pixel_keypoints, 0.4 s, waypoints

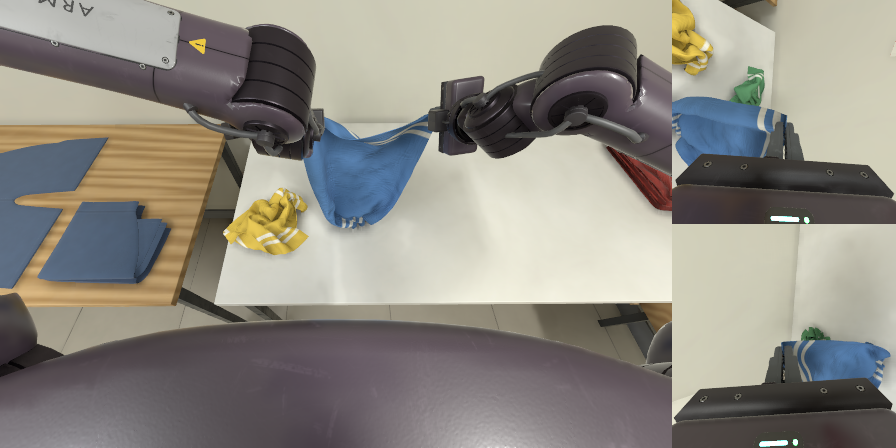R 199 -217 497, -3 -44 90, 14 89 44, 2. L -65 -211 487, 0 -46 89, -2 -89 -46, 2. Base. Head 0 60. Camera 1524, 0 -50 -87

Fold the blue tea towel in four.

R633326461605307459603320457 L453326478463307475463321472 B500500500
